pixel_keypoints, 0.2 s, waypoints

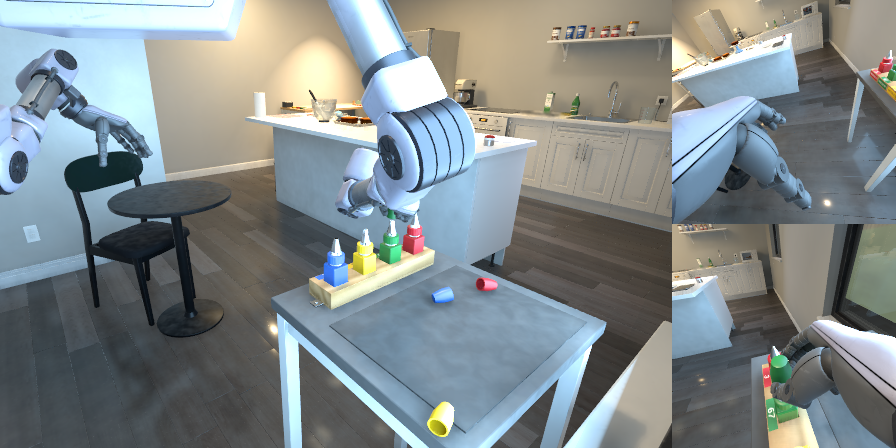R 142 -31 960, -10 48 87, 99 -5 14, 24, tips 15 28 124, 22 67 125, 5 67 125, -12 42 56, -28 39 51. L -525 -168 969, 29 93 23, -49 35 -80, 96, tips 15 12 123, 26 -105 124, 5 -106 125, -16 -106 122, -40 -102 103. Base. Camera 1347, 1 -93 -37

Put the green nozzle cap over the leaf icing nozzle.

R567446506549486507561485504t502516496i499492498m500492497r500499500l500500500 L270327500 B500500500
